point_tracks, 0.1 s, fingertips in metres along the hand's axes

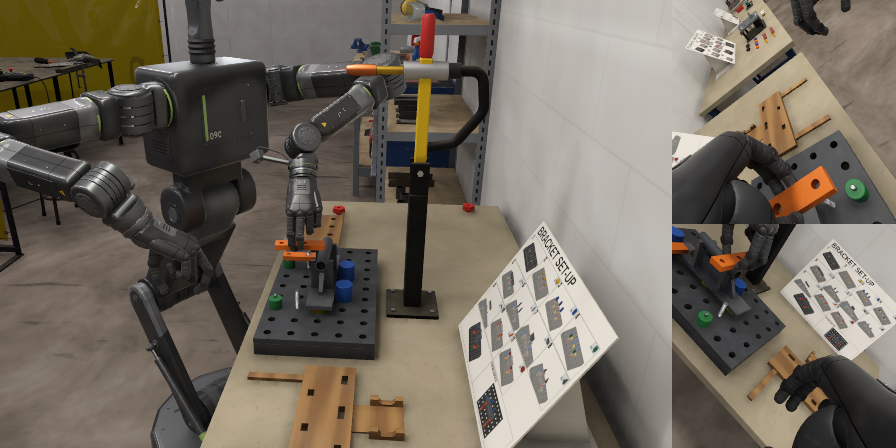R -279 111 1027, 0 92 39, 99 -6 15, 42, tips 15 18 124, 24 75 125, 6 75 125, -10 40 66, -22 39 59. L -85 38 1244, 0 93 38, -4 -38 92, 21, tips 15 -28 124, 24 -64 126, 6 -64 125, -10 -42 56, -22 -42 51. Base. Camera 670, 0 -92 -39
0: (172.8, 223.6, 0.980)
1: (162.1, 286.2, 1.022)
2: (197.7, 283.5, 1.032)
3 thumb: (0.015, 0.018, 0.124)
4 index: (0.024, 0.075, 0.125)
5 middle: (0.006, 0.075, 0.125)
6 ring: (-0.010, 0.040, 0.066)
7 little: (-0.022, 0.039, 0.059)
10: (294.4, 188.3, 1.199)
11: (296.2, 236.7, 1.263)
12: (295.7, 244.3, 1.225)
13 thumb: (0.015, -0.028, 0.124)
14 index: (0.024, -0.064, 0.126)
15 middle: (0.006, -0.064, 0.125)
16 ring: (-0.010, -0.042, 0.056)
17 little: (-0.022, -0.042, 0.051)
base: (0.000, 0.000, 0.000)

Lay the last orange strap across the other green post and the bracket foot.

0: (172.7, 222.7, 0.980)
1: (162.1, 285.5, 1.022)
2: (197.6, 282.8, 1.031)
7 little: (-0.021, 0.039, 0.059)
10: (287.6, 205.6, 1.195)
11: (289.8, 254.7, 1.252)
12: (288.1, 260.0, 1.228)
13 thumb: (0.017, -0.045, 0.120)
14 index: (0.023, -0.054, 0.123)
15 middle: (0.006, -0.057, 0.122)
16 ring: (-0.011, -0.042, 0.056)
